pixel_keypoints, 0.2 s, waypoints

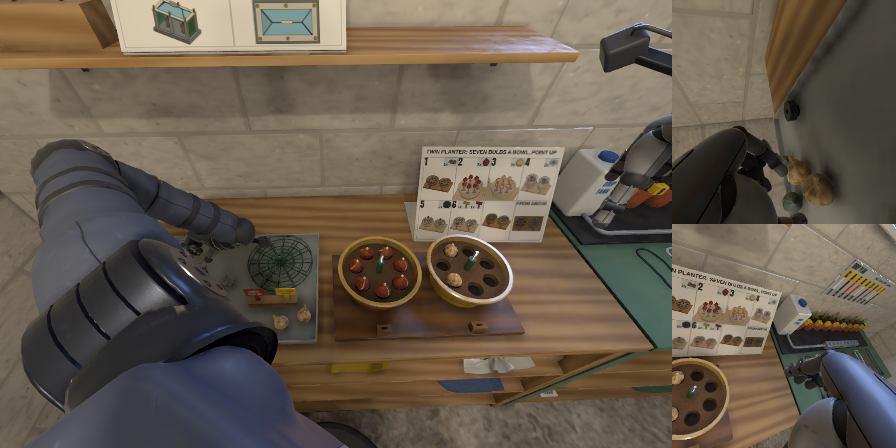R 364 -38 356, 0 68 73, 68 -54 50, 96, tips 15 -12 123, 21 106 124, 4 106 125, -13 107 122, -28 104 102. L -401 108 768, -61 76 22, 56 61 -56, 25, tips 15 -19 124, 15 -75 125, 6 -44 74, -10 -40 66, -21 -39 60. Base. Head 43 47. Camera 698, 0 -68 -73

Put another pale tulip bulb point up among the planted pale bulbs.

R859319500 L383514514364570512359551518t500503500i500496501m500500500r500500500l500500500
